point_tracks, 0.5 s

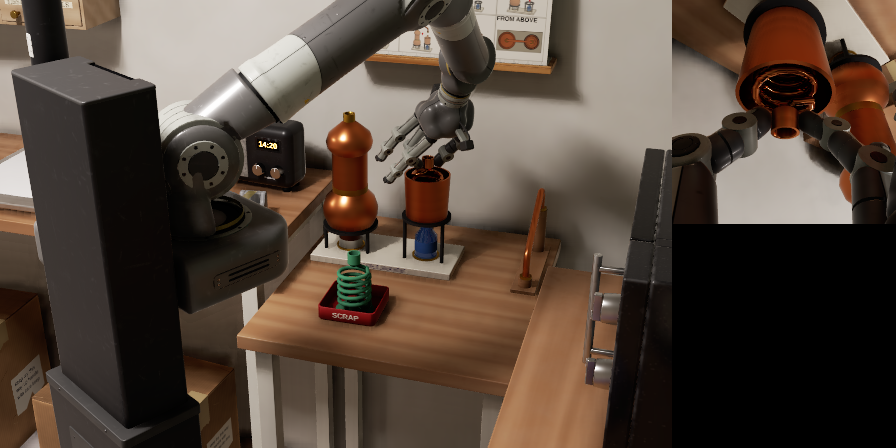R 192 -133 1937, -17 61 77, -94 14 -32, 21, tips 0 -23 176, 30 99 175, 0 22 178, -30 95 177. Base. Camera 939, -2 -91 -42
0: (443.9, 117.2, 1.845)
1: (437.9, 157.0, 1.944)
2: (419.5, 159.4, 1.931)
3: (0.000, -0.023, 0.176)
4: (0.030, 0.099, 0.175)
5: (0.000, 0.022, 0.178)
6: (-0.030, 0.095, 0.177)
base: (0.000, 0.000, 0.000)

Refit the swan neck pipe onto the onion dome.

0: (449.5, 95.2, 1.823)
1: (449.7, 137.0, 1.922)
2: (424.1, 140.0, 1.908)
3: (0.000, -0.030, 0.176)
4: (0.030, 0.117, 0.164)
5: (0.000, 0.028, 0.178)
6: (-0.030, 0.115, 0.165)
